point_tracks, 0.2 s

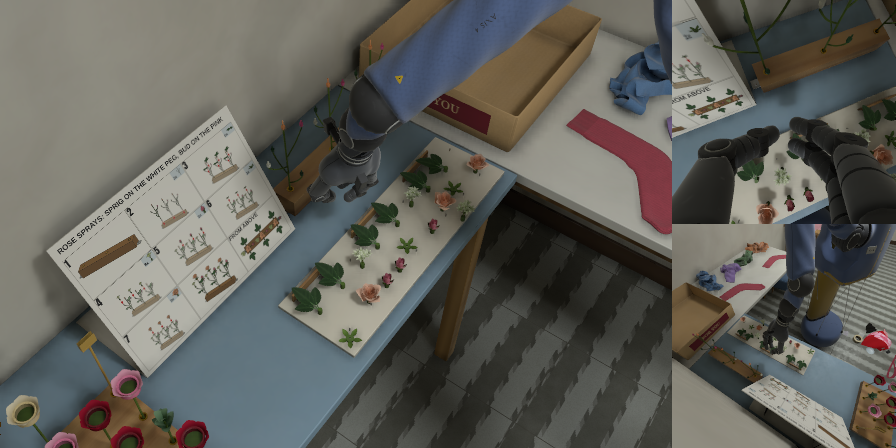R 5 -62 1366, -14 34 93, 89 -37 27, 11, tips 0 -17 177, 15 16 178, -15 17 178. Base. Camera 1183, 0 -62 -78
0: (347.8, 164.3, 1.255)
1: (330.3, 193.5, 1.362)
2: (344.9, 187.5, 1.371)
3: (0.000, -0.017, 0.177)
4: (0.015, 0.016, 0.178)
5: (-0.015, 0.017, 0.178)
base: (0.000, 0.000, 0.000)

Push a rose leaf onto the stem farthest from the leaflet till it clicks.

0: (352.3, 154.9, 1.272)
1: (341.2, 194.4, 1.372)
2: (356.1, 189.0, 1.380)
5: (-0.015, 0.017, 0.179)
